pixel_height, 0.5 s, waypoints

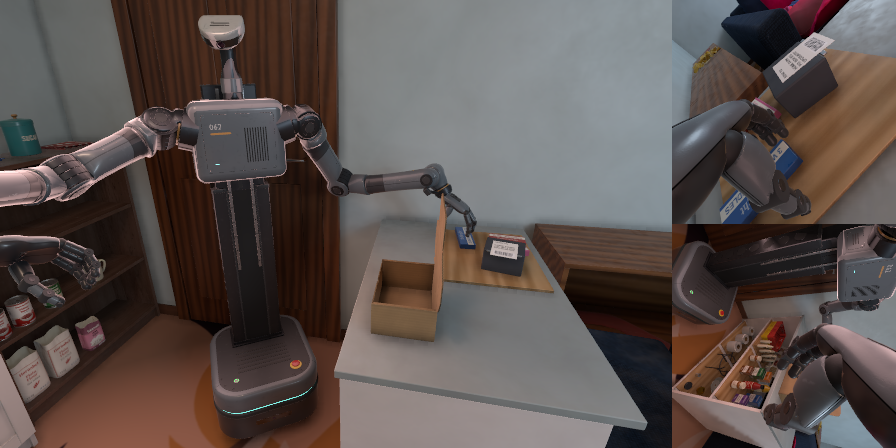R -493 353 569, 65 75 -13, 20 0 98, 45, tips 17 16 123, 26 78 124, 6 78 124, -15 78 121. L 431 516 1211, -1 100 0, -89 -1 46, 75, tips 17 -1 124, 28 -92 125, 6 -92 125, -17 -93 121. Base. Camera 597, -1 37 93, 100 1 0

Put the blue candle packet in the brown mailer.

R072289245501502500501t500500500i500499500m500500500r500500500 L454229081500501500501t500500500i500500500m500500500r500500500 B579505572
